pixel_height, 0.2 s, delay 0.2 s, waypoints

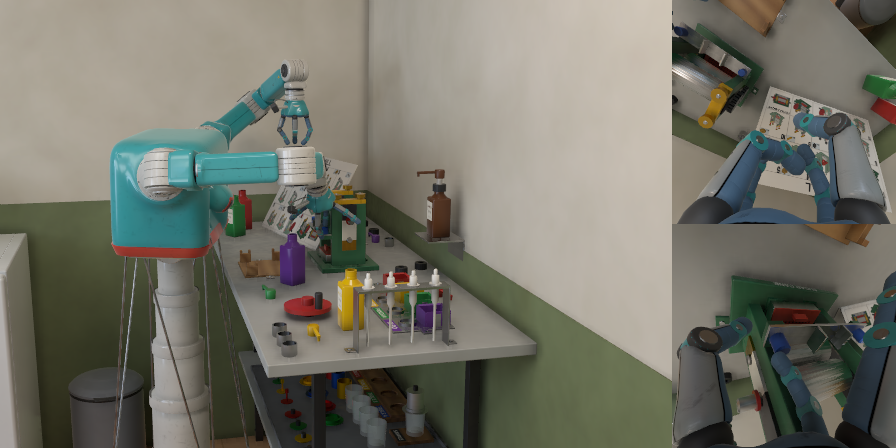R -29 509 2419, 16 84 52, 24 -54 81, 28, tips 0 -48 124, 99 0 106, 0 -7 116, -98 0 107. L -126 301 2656, -1 100 0, -100 -1 -6, 33, tips 0 22 123, -15 0 95, 0 -24 123, -29 0 123. Base. Camera 646, 0 21 98, 100 0 0

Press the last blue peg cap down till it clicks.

R324220145473488501507i500500500m500507503r500500499 L294140345500500500499t500500500i500500500m500501501r500500500 B500500500
